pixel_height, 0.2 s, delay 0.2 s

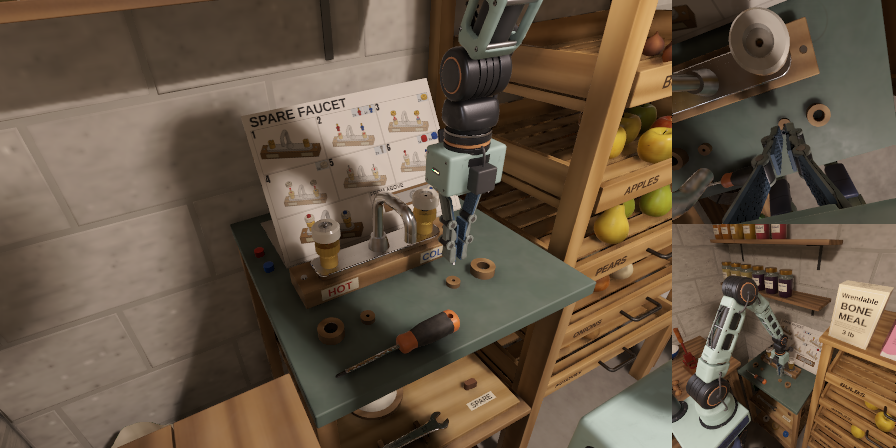R 166 399 526, -1 100 1, 93 0 37, 8. Base. Camera 474, -4 54 84, 100 8 0

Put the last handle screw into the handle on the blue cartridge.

R439190157500501500492 B500500500
